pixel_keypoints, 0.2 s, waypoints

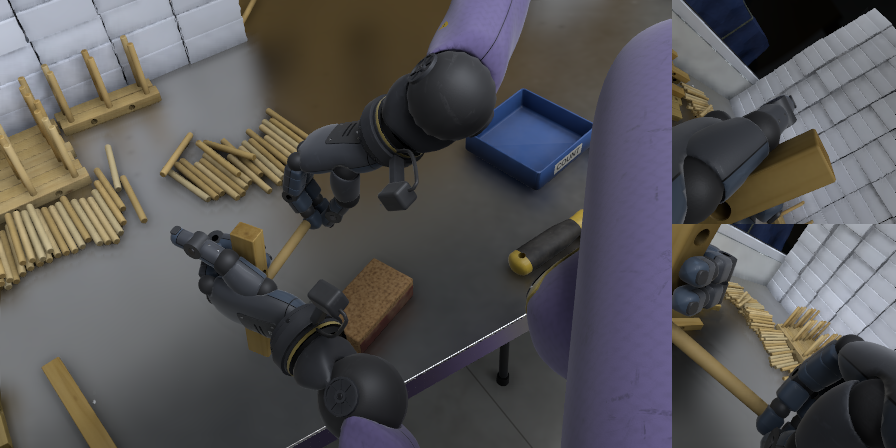R -14 -12 766, -7 67 74, -89 -37 25, 0, tips 17 33 105, 26 43 106, 7 43 106. L -86 0 708, -5 -83 56, 97 -16 -16, 0, tips 59 -81 66, 26 -23 62, 7 -23 62. Camera 1515, -10 -67 -74

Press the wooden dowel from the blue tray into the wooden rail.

R493344499496489498474475499t500501500i500498500m500500500 L406675502417494500397499500t499501501i500498491m500499490
